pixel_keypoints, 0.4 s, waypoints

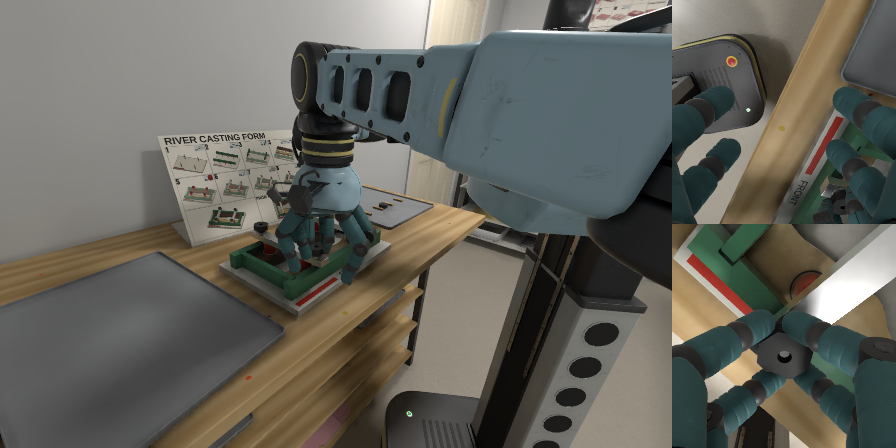R -39 47 603, -3 92 39, -19 -39 90, 3, tips 19 -13 131, 19 7 129, -19 13 131, -19 -6 129. L -14 51 403, -3 92 39, -95 -15 28, 56, tips 19 36 131, 19 -36 131, -19 -36 131, -19 36 131. Base. Camera 376, 4 -92 -39

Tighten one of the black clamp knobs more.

R480447499481538494479528505t500498500i500506502m500501500r500492502 L490424500462547501517564498i500500500m500500500r500500500 B500500500
